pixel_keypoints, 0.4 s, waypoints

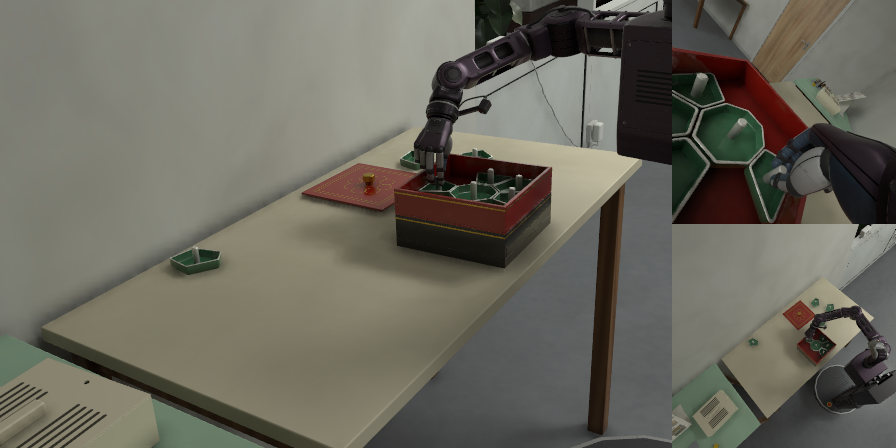R 204 -91 1592, 3 94 35, -43 33 -84, 5, tips 12 31 105, 20 48 106, 5 49 106, -8 34 51, -18 34 46. Base. Camera 673, -8 -91 -40

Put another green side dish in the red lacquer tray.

R602343500604428501599434498t500496500i500503500m500504500r500500500l500499501 B500500500
